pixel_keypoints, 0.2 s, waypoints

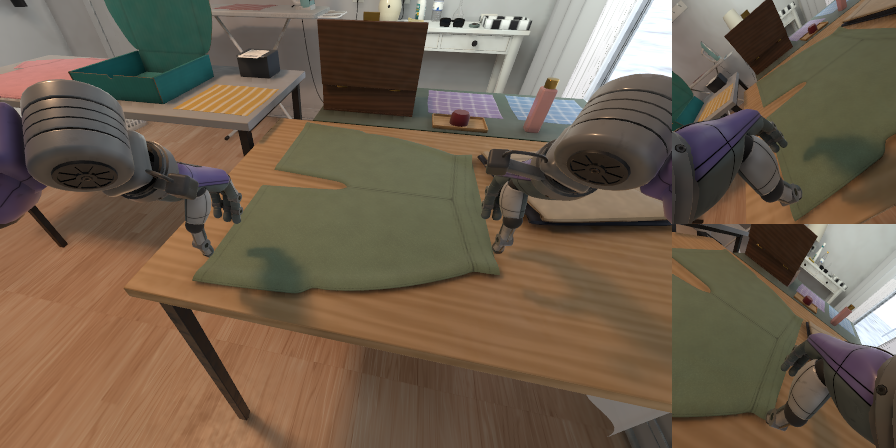R 241 5 449, 0 75 66, 23 -64 73, 60, tips 15 9 124, 21 84 125, 4 85 125, -12 85 122. L -175 11 450, 0 75 66, -23 64 -73, 59, tips 15 -10 124, 21 -84 126, 4 -85 125, -12 -85 122. Base. Head 20 42. Camera 386, 0 -75 -66

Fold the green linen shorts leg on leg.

R682410570656535560647484559t500500500i500500500m500500500r500500500 L362423533371551525398496529t500500500i500501500m500500500r500500500
